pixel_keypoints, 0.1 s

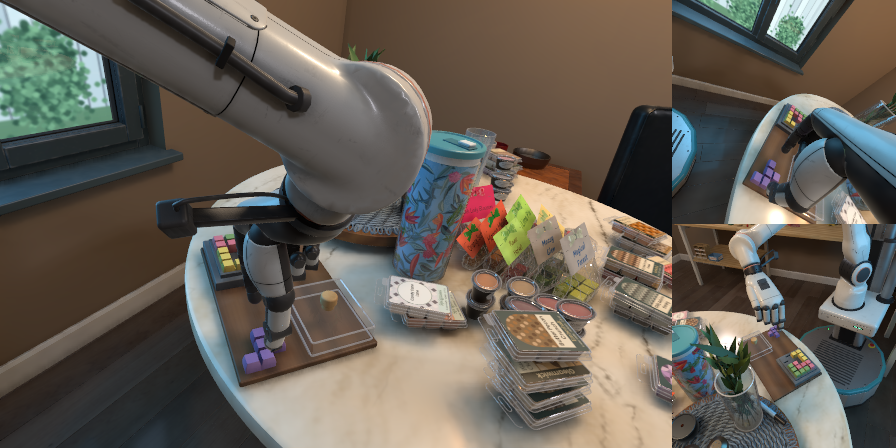R -87 105 464, -11 87 48, -42 -48 77, 37, tips 21 26 176, 22 107 178, 9 62 105, -14 57 94, -30 56 84. Camera 401, 11 -87 -49

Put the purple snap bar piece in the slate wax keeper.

R430504493435659487421609496t500500500i500499500m500501500r500500500l500500500
